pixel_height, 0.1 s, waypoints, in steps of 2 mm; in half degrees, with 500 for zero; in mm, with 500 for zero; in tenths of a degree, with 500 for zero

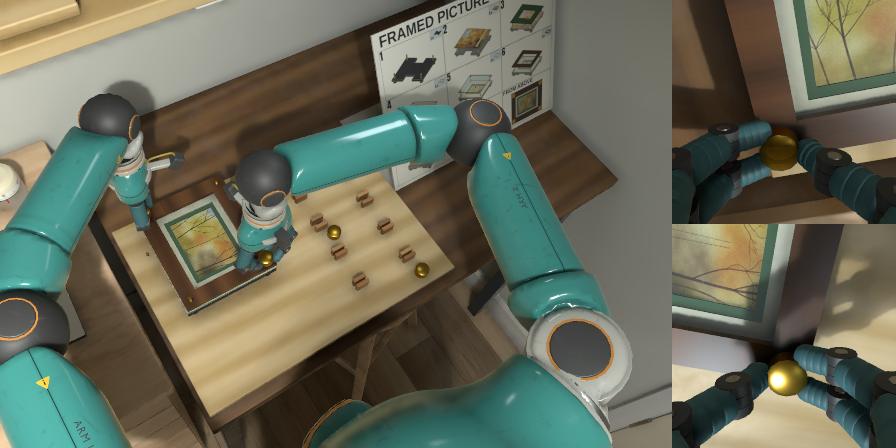R -30 859 406, 0 100 0, 68 0 73, 14, tips 0 -16 145, 12 14 146, -12 15 146. L -235 858 479, -1 100 0, 32 0 -95, 14, tips 0 15 144, 12 -16 146, -12 -15 146. Base. Camera 1728, 9 87 48, 100 -10 0

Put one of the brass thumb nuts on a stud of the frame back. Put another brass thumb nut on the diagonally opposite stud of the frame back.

R264256434500513500499t500499500i500501500m500501500 L141211434500513499486t500501500i500499500m500499500 B500500500
